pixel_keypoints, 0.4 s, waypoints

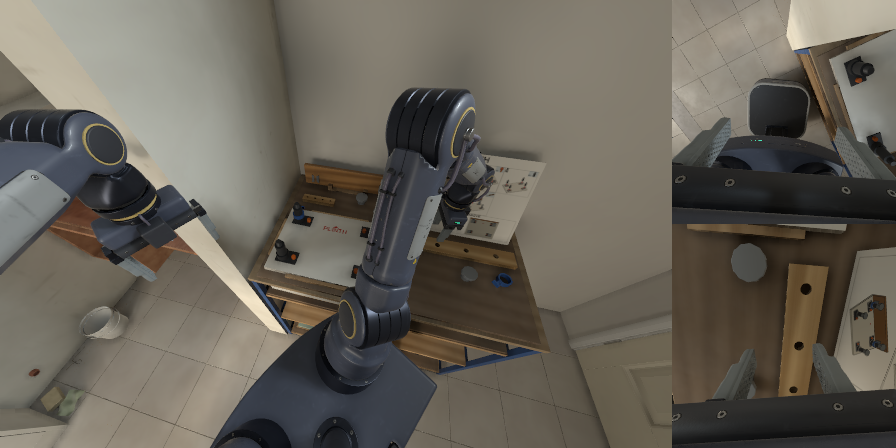R 329 18 716, 0 62 79, 7 -79 61, 59. L -285 52 416, 0 62 79, 69 -57 45, 110. Base. Head -46 52. Camera 727, 0 -61 -79

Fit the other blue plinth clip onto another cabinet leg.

R678503447658555453650523455 L302476499379510499310576500 B500500500 E500500
